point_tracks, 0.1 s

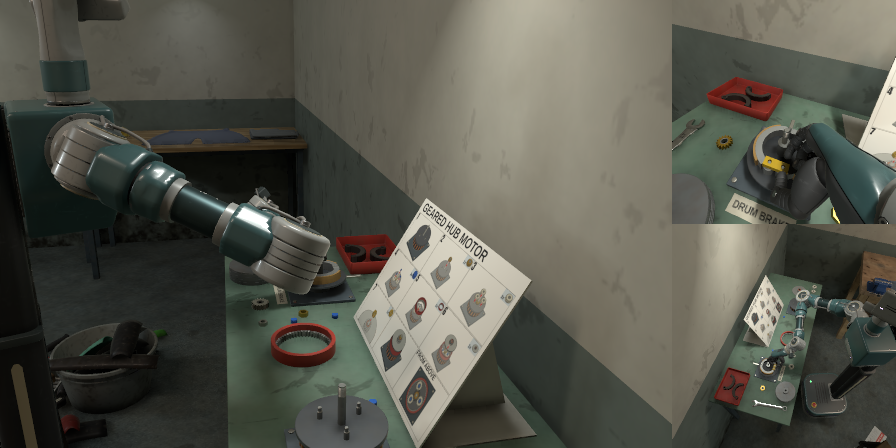R -79 106 1322, -9 69 72, 98 -6 18, 10, tips 18 30 107, 18 66 108, 6 44 74, -10 40 66, -21 39 60. Base. Camera 585, 1 -95 -32
0: (303.6, 233.4, 1.236)
1: (294.6, 268.8, 1.319)
2: (307.5, 267.8, 1.325)
3: (0.018, 0.030, 0.107)
4: (0.018, 0.066, 0.108)
5: (0.006, 0.044, 0.074)
6: (-0.010, 0.040, 0.066)
7: (-0.021, 0.039, 0.060)
base: (0.000, 0.000, 0.000)

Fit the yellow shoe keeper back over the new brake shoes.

0: (303.3, 234.9, 1.238)
1: (294.2, 270.1, 1.321)
2: (307.2, 269.1, 1.326)
3: (0.018, 0.029, 0.107)
4: (0.018, 0.065, 0.108)
5: (0.006, 0.044, 0.073)
7: (-0.021, 0.039, 0.059)
